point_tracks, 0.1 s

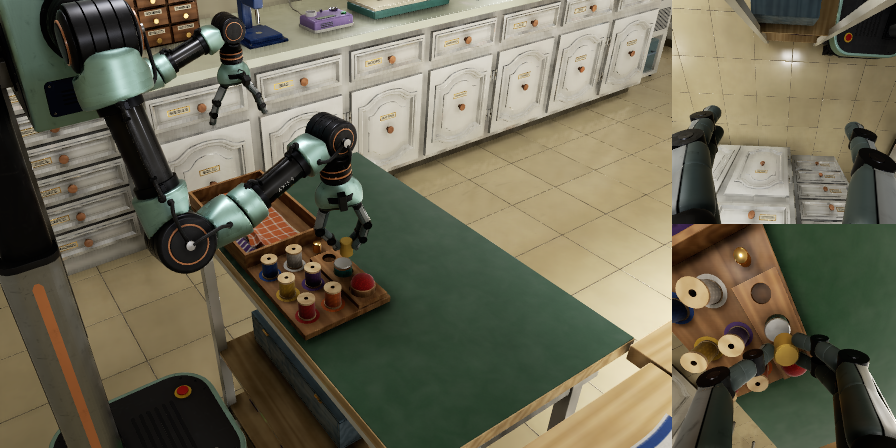R 18 34 1243, 11 81 57, 97 -21 11, 17, tips 0 -18 146, 12 16 146, -12 18 147. L -269 -304 1731, 2 83 56, -84 32 -44, 126, tips 0 75 145, 12 -74 147, -12 -74 146. Base. Camera 827, -2 -83 -56
0: (337.1, 189.1, 1.175)
1: (334.7, 242.4, 1.241)
2: (353.0, 238.3, 1.245)
3: (0.000, -0.018, 0.146)
4: (0.012, 0.016, 0.146)
5: (-0.012, 0.018, 0.147)
10: (232.2, 70.3, 1.664)
11: (212.5, 118.9, 1.700)
12: (260.9, 106.1, 1.763)
13: (0.000, 0.075, 0.145)
14: (0.012, -0.074, 0.147)
15: (-0.012, -0.074, 0.146)
base: (0.000, 0.000, 0.000)

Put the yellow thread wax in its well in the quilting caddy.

0: (328.4, 184.9, 1.196)
1: (330.0, 236.7, 1.263)
2: (340.8, 234.1, 1.266)
3: (0.000, -0.009, 0.143)
4: (0.012, 0.011, 0.145)
5: (-0.012, 0.011, 0.145)
